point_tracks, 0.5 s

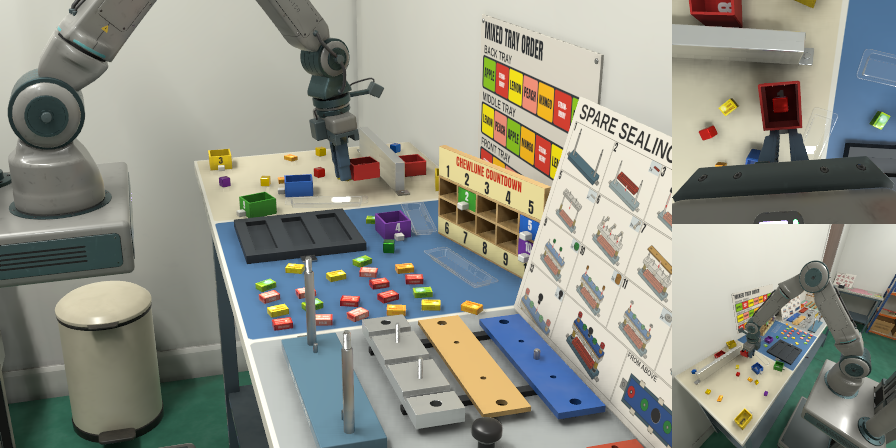R 13 -98 1694, 15 91 39, 36 32 -88, 13. Base. Camera 558, -3 -93 -36
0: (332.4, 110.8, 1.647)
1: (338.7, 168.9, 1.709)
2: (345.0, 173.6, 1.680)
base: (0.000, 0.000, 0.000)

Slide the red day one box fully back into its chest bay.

0: (351.5, 104.0, 1.521)
1: (357.7, 167.4, 1.580)
2: (364.2, 171.4, 1.558)
base: (0.000, 0.000, -0.001)
